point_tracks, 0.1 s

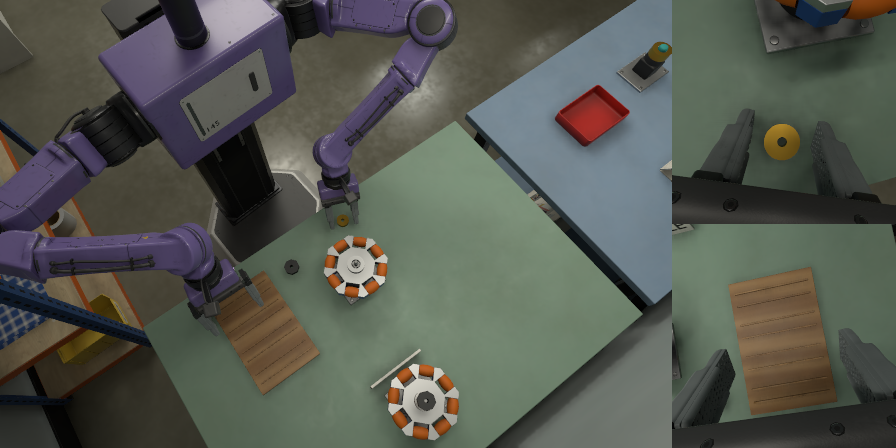R -205 183 950, 28 67 69, -83 53 -18, 94. L 19 -10 1196, 13 75 65, -97 22 -5, 52. Base. Camera 1133, -3 -37 -93
0: (207.2, 277.7, 0.867)
1: (258.5, 296.7, 0.960)
2: (210.4, 328.3, 0.939)
10: (336.3, 181.5, 1.118)
11: (328.7, 222.1, 1.194)
12: (356.0, 216.0, 1.198)
base: (0.000, 0.000, 0.000)

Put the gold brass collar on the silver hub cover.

0: (207.1, 277.7, 0.867)
1: (258.5, 296.7, 0.960)
2: (210.3, 328.3, 0.939)
10: (336.2, 182.3, 1.122)
11: (328.6, 222.8, 1.198)
12: (355.9, 216.7, 1.202)
